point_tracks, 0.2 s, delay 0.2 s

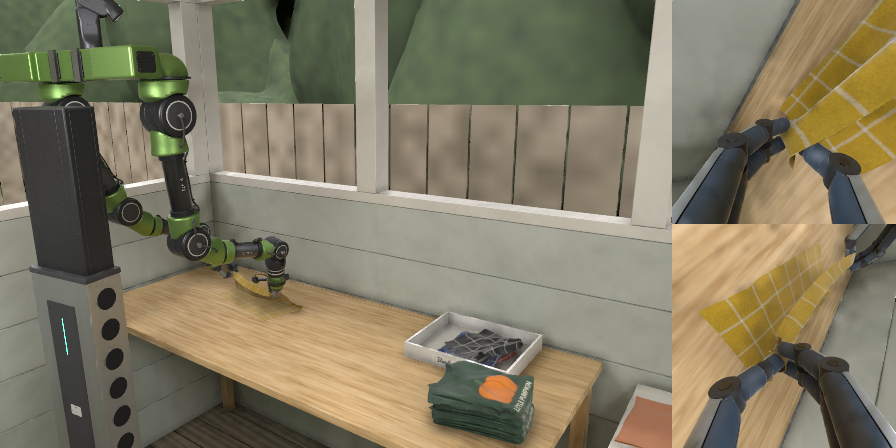R -233 247 2093, -16 45 88, -20 -89 41, 0, tips 0 -6 146, 12 1 147, -12 4 148. L -435 200 2356, 52 47 71, 1 83 -56, 0, tips 0 8 146, 12 -2 147, -12 -4 148. Base. Camera 1659, -2 -97 -25
0: (275.0, 277.2, 1.987)
1: (273.3, 291.2, 2.089)
2: (272.5, 286.2, 2.097)
3: (0.000, -0.006, 0.146)
4: (0.012, 0.001, 0.147)
5: (-0.012, 0.004, 0.148)
10: (212.8, 258.3, 2.271)
11: (231.9, 272.4, 2.351)
12: (232.3, 268.3, 2.362)
13: (0.000, 0.008, 0.146)
14: (0.012, -0.002, 0.147)
15: (-0.012, -0.004, 0.148)
base: (0.000, 0.000, 0.000)

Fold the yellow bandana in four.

0: (283.4, 263.9, 2.004)
1: (282.9, 278.2, 2.106)
2: (282.3, 273.3, 2.115)
3: (0.000, 0.004, 0.141)
4: (0.012, -0.006, 0.143)
5: (-0.012, -0.006, 0.143)
10: (220.1, 249.5, 2.285)
11: (239.3, 262.8, 2.367)
12: (239.5, 258.7, 2.377)
13: (0.000, -0.002, 0.142)
14: (0.012, 0.005, 0.144)
15: (-0.012, 0.005, 0.144)
